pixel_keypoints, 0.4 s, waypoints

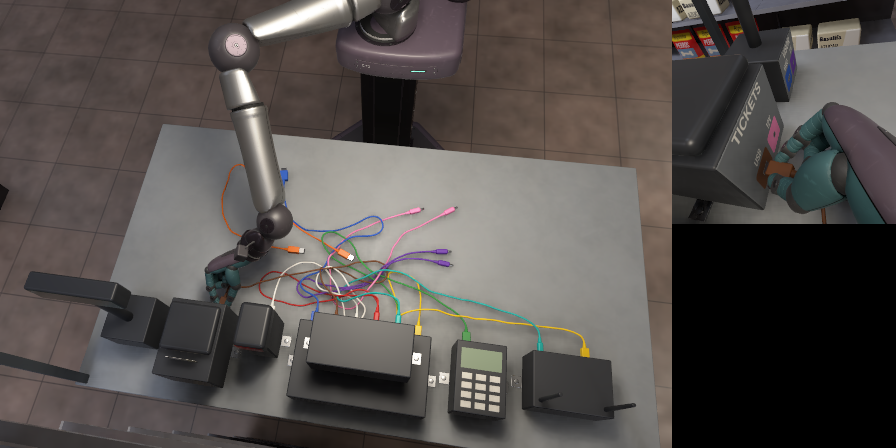R -256 174 1156, -7 94 34, -96 -16 24, 3, tips 15 34 124, 16 59 126, 6 46 63, -10 43 55, -22 42 51. Base. Camera 1950, -7 -40 -91

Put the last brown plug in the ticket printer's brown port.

R387549496391622497385620495t507533484i507464481m500500500r500500500l500500500 B500500500
